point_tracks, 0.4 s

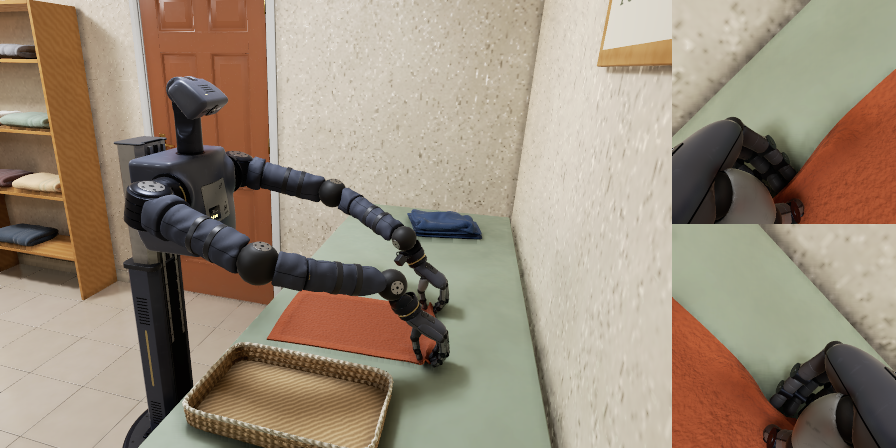R 227 327 1129, -4 94 33, 100 7 -7, 15, tips 15 29 124, 21 59 126, 4 60 125, -13 60 121, -28 63 109. L 284 248 1362, -4 94 34, -92 -17 36, 15, tips 15 -31 125, 21 -63 125, 4 -59 125, -13 -61 122, -28 -64 109. Base. Camera 691, 2 -94 -33
0: (431.6, 312.3, 1.090)
1: (419.1, 354.3, 1.131)
2: (433.5, 355.5, 1.128)
3: (0.015, 0.029, 0.124)
4: (0.021, 0.059, 0.126)
5: (0.004, 0.060, 0.125)
6: (-0.013, 0.060, 0.121)
7: (-0.028, 0.063, 0.109)
10: (434.3, 269.5, 1.321)
11: (423.9, 304.5, 1.368)
12: (435.6, 307.2, 1.355)
13: (0.015, -0.031, 0.125)
14: (0.021, -0.063, 0.125)
15: (0.004, -0.059, 0.125)
16: (-0.013, -0.061, 0.122)
17: (-0.028, -0.064, 0.109)
base: (0.000, 0.000, 0.000)

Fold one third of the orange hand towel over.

0: (430.1, 312.9, 1.092)
1: (420.8, 355.1, 1.131)
2: (428.9, 355.8, 1.130)
3: (0.015, 0.037, 0.125)
4: (0.021, 0.048, 0.125)
5: (0.004, 0.052, 0.125)
6: (-0.013, 0.052, 0.122)
7: (-0.028, 0.055, 0.109)
10: (433.1, 269.7, 1.323)
11: (425.3, 305.2, 1.367)
12: (432.0, 306.7, 1.360)
13: (0.015, -0.040, 0.125)
14: (0.021, -0.057, 0.125)
15: (0.004, -0.051, 0.125)
16: (-0.013, -0.052, 0.122)
17: (-0.028, -0.054, 0.110)
